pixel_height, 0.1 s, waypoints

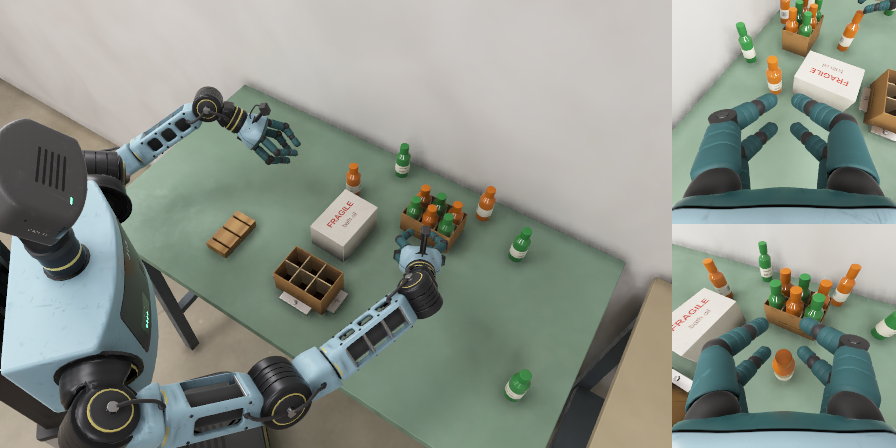R 167 998 665, 14 50 86, 99 0 -16, 31, tips 19 -23 131, 19 24 132, -19 23 131, -19 -23 131. L -130 977 923, 81 57 -13, -16 0 -99, 14, tips 19 15 131, 19 -15 131, -19 -15 131, -19 15 131. Base. Camera 1141, -1 81 58, 100 2 0

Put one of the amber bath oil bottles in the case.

R418247124500501500499t500500500i500500500m500500500r500500500 L289150165500500500499i500500500m500500500r500500500 B500500500
